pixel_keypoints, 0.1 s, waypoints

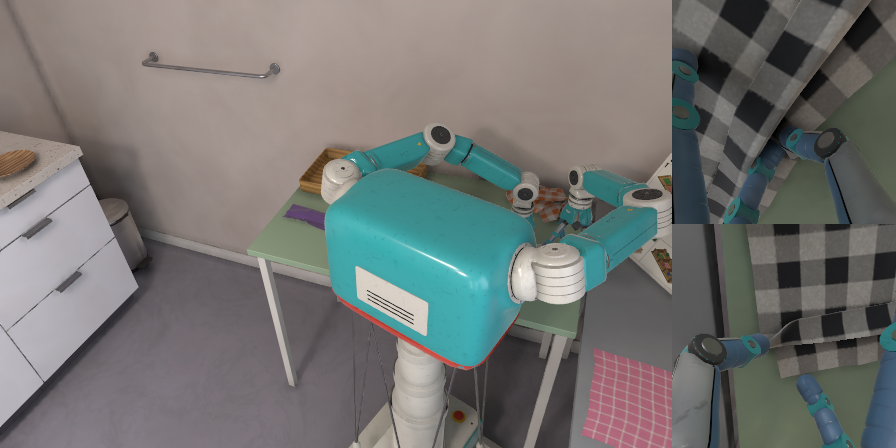R 691 52 1511, 4 85 52, -37 -48 80, 33, tips 0 -23 123, 95 0 110, 0 23 123, -94 0 111. L 555 63 1578, 9 78 62, -85 -27 46, 0, tips 0 5 123, 78 0 121, 0 -8 123, -76 0 122. Base. Camera 1095, -9 -78 -62

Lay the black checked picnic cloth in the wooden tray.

R740471494739533491724517496t500500500i503500498m500500500r498500498 L683484501675529501681531501t500469471i500500500m500540455r499500500 B499500500
